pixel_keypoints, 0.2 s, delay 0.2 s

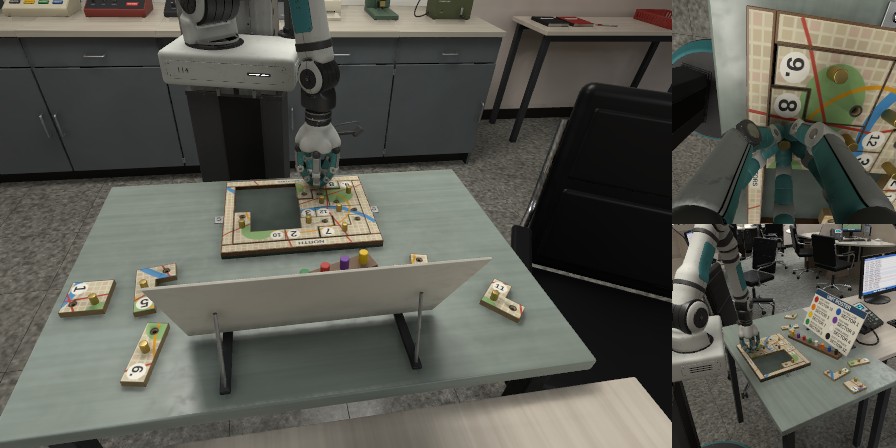R -46 -110 997, -4 81 59, -61 45 -65, 7, tips 0 -11 146, 10 -3 147, 7 10 147, -7 10 147, -11 -3 146. Base. Camera 568, 4 -79 -62

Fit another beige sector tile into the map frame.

R482365503484430500479435505t500515490i478506485m489482487r515482485l519508486 B500500500
